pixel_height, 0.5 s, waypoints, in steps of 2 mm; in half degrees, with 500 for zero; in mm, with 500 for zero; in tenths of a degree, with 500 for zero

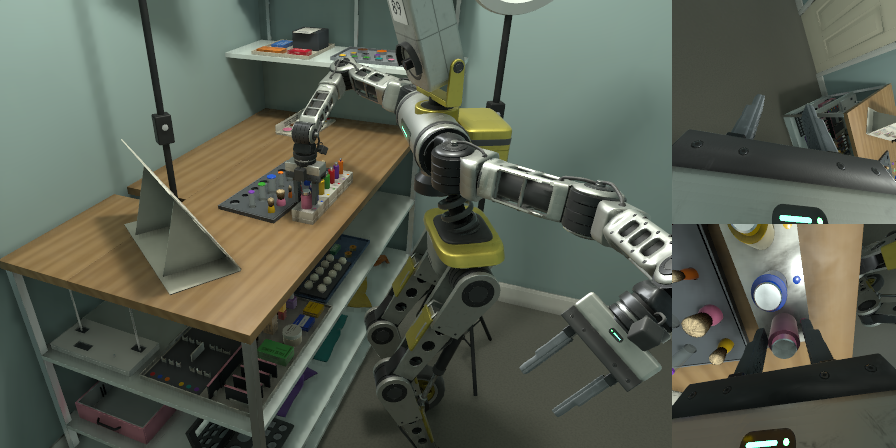R -90 739 1470, 0 100 0, 92 0 -39, 45. L 265 517 501, -71 70 -9, -50 -41 76, 50. Base. Camera 1606, 0 49 87, 100 0 0

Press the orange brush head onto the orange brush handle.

R305187450 L545386544 B500500500
